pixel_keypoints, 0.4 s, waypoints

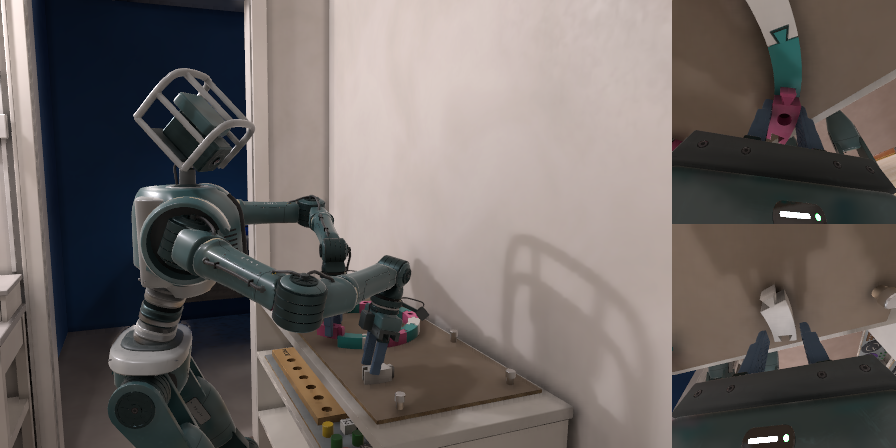R 76 305 1153, -22 97 8, 28 14 -95, 44. L -7 273 1373, -1 99 13, -51 11 -85, 32. Base. Camera 512, 0 -99 -14

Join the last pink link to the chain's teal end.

R546639502 L498600502493671505501663499 B500500500
